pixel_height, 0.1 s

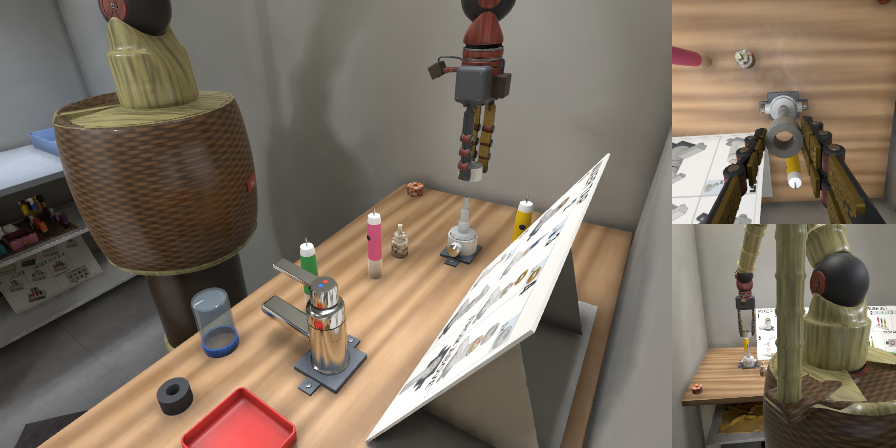R 235 282 716, 0 100 0, 61 0 79, 41. Base. Camera 477, -3 48 88, 100 6 0

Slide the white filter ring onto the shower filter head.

R468173177500500500495 B500500500
